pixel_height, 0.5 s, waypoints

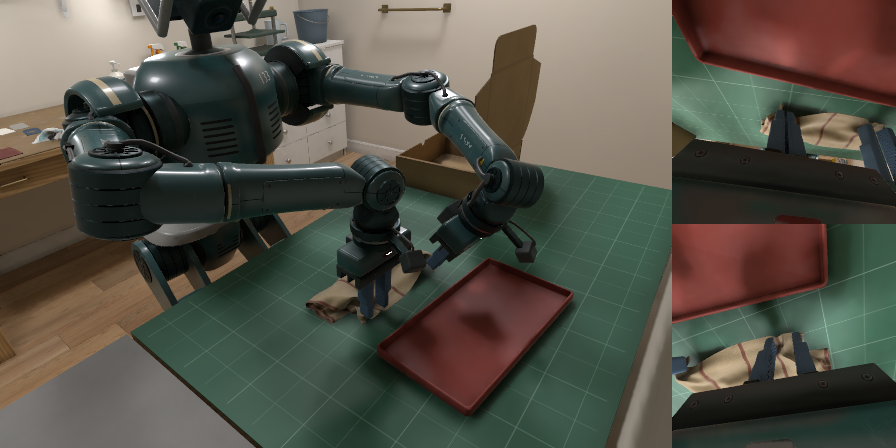R 32 444 529, -2 100 3, -73 1 -68, 24. L 146 432 621, -38 84 39, -73 -1 -68, 2. Base. Camera 468, -3 49 87, 100 6 0

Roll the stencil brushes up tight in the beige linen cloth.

R366298050497514497500 L435259035500500500498
